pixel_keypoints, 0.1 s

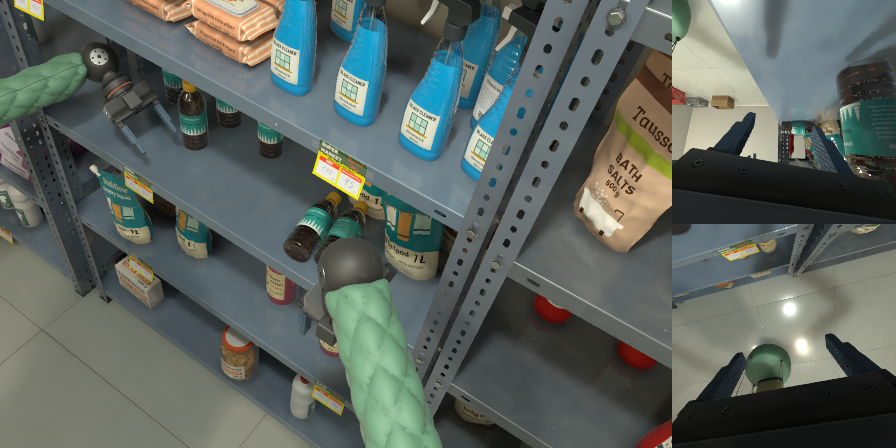R 0 196 986, -9 65 76, 82 48 -31, 110. L -411 -196 1420, 58 80 18, 71 -60 36, 77. Camera 1073, 9 -65 -76

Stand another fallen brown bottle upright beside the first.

R507620501 L304317480351373481312403487
